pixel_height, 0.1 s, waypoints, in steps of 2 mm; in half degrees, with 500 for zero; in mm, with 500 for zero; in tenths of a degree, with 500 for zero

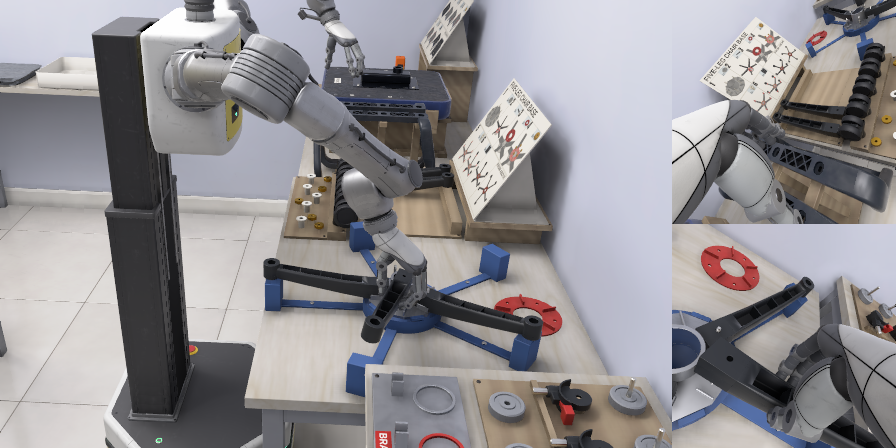R 142 716 1096, -18 98 2, 92 18 -34, 28, tips 15 28 134, 25 72 135, 7 73 135, -11 72 131. L 33 527 2091, 0 100 0, -75 0 66, 104, tips 9 10 133, 25 -112 135, 6 -113 135, -11 -113 131. Base. Camera 1620, 2 46 89, 100 -4 0

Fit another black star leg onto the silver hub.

R393294450500500500486t504538484i498479493m500488496r500494498 L339068547500500500500t500500500i500500500m500500500 B501499500
